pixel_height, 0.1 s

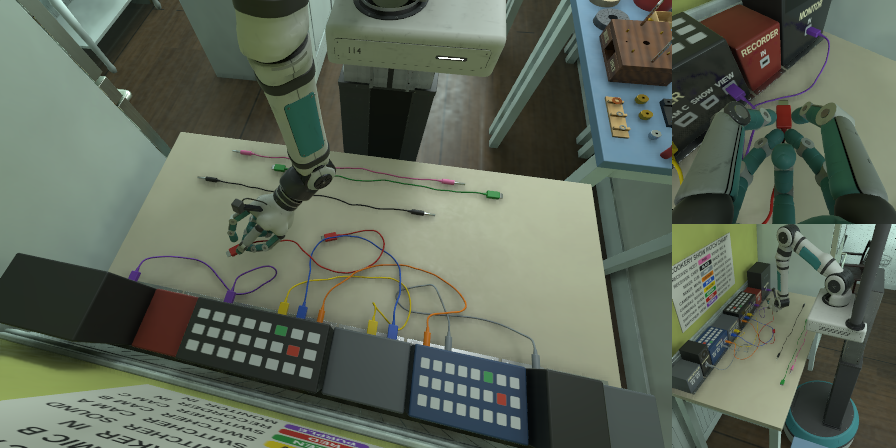R -254 647 251, -70 60 -39, 14 65 74, 22, tips 0 -28 146, 27 -9 147, 5 6 145, 12 -17 93, -7 -3 145. Base. Camera 735, -6 91 41, 100 7 0

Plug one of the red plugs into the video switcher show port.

R247245092499482502496t500500500i500500499m493494495r500500500l509506494
